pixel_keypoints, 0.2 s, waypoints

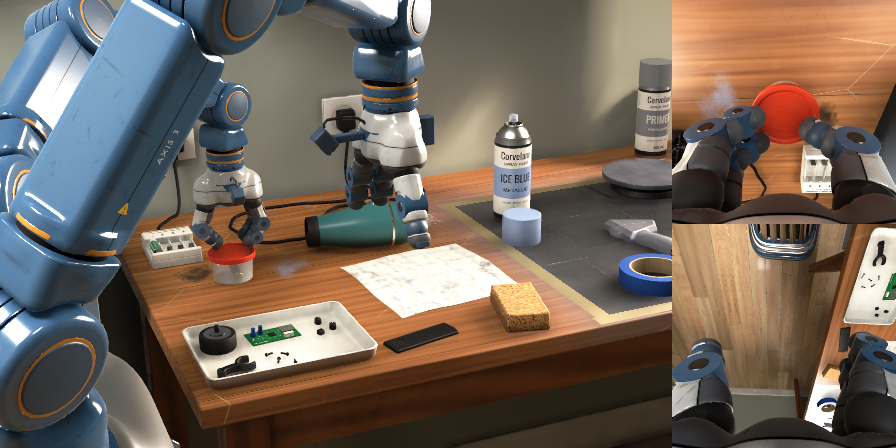R 61 -16 1229, 3 94 35, -34 -32 88, 115, tips 0 -72 116, 15 70 117, -15 70 117. L -168 18 1795, 4 94 35, -93 16 -32, 29, tips 0 26 114, 15 -26 115, -15 -26 116. Camera 712, -3 -94 -35

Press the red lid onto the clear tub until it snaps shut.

R552319500 L390414501377525500411515501t500505502i500496502m500496502
